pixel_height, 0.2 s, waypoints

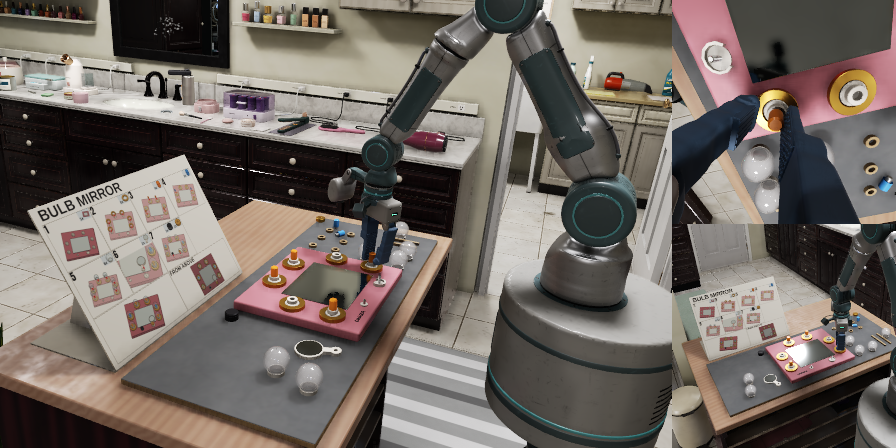R 111 543 1196, -3 100 3, -62 -4 78, 27. Base. Camera 609, 2 37 93, 100 -6 0

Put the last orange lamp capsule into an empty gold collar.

R369247084498500498500 B500500500
